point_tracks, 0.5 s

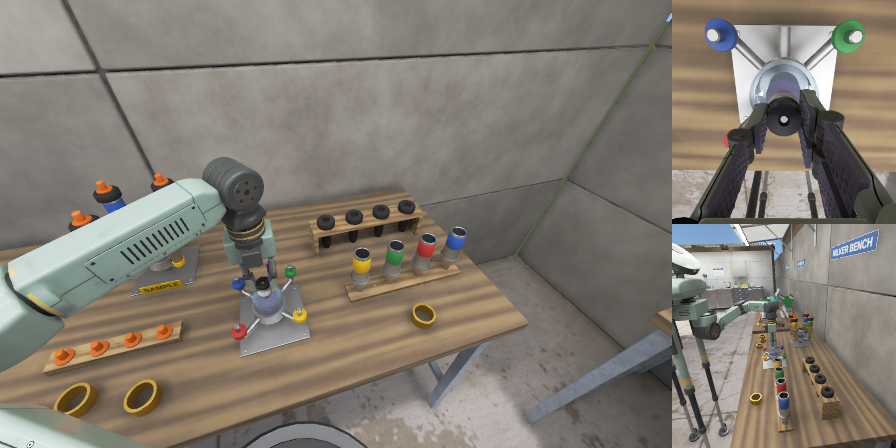R -159 125 557, 0 76 65, 96 -19 23, 27. Base. Head -17 40. Camera 598, 0 -77 -64
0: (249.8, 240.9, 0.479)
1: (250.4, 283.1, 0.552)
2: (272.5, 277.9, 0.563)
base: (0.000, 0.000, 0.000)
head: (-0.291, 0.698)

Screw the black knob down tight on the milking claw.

0: (249.3, 241.2, 0.478)
1: (253.6, 278.5, 0.561)
2: (269.4, 283.3, 0.552)
